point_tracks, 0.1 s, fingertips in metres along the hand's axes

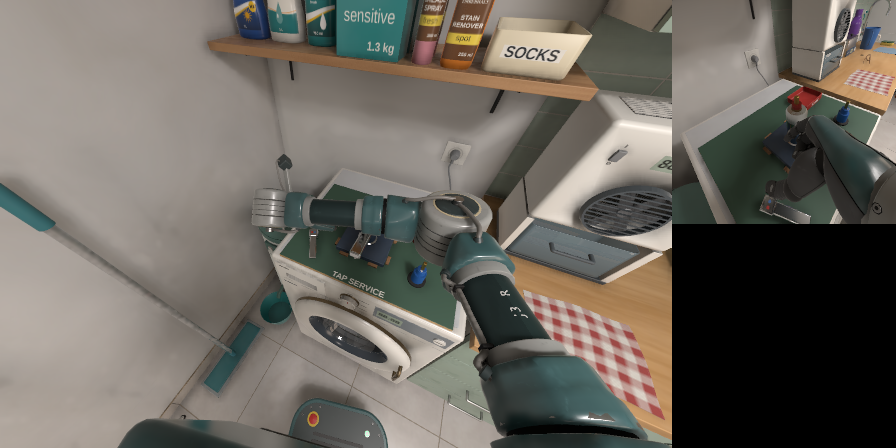R -26 -35 637, -2 5 100, 100 1 2, 44, tips 15 7 125, 15 90 125, 6 43 74, -10 40 66, -22 40 59. Base. Head 12 48. Camera 602, 0 -66 -75
0: (324.7, 205.3, 0.517)
1: (314.5, 210.5, 0.637)
2: (337.1, 210.7, 0.638)
3 thumb: (0.015, 0.007, 0.125)
4 index: (0.015, 0.090, 0.125)
5 middle: (0.006, 0.043, 0.074)
6 ring: (-0.010, 0.040, 0.066)
7 little: (-0.022, 0.040, 0.059)
base: (0.000, 0.000, 0.000)
head: (0.202, 0.841)

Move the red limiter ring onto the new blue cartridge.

0: (338.1, 195.1, 0.489)
1: (328.6, 203.9, 0.608)
2: (347.3, 204.4, 0.608)
3 thumb: (0.015, 0.014, 0.125)
4 index: (0.015, 0.078, 0.125)
5 middle: (0.006, 0.043, 0.075)
6 ring: (-0.010, 0.040, 0.065)
